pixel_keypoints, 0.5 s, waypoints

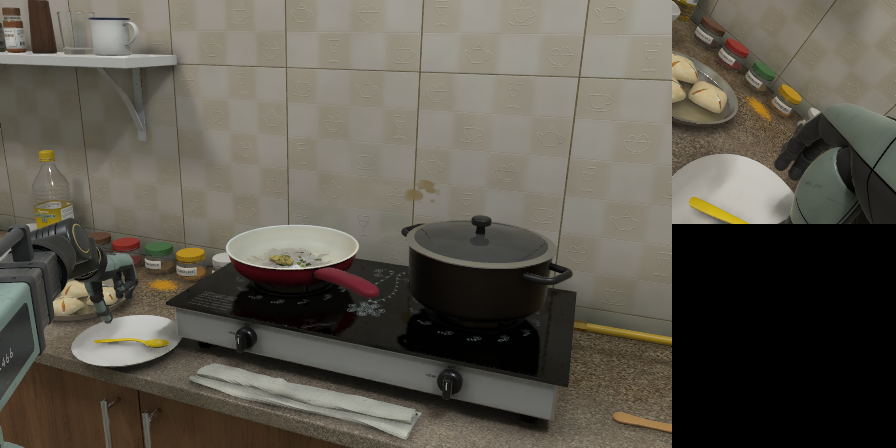R -402 145 1116, 5 85 53, 14 -53 83, 50, tips 15 14 125, 24 79 125, 6 79 125, -10 40 66. Camera 574, 1 -95 -30

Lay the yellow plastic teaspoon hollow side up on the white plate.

R257490442265588463281549456t500500500i500500500m500500500r500500499
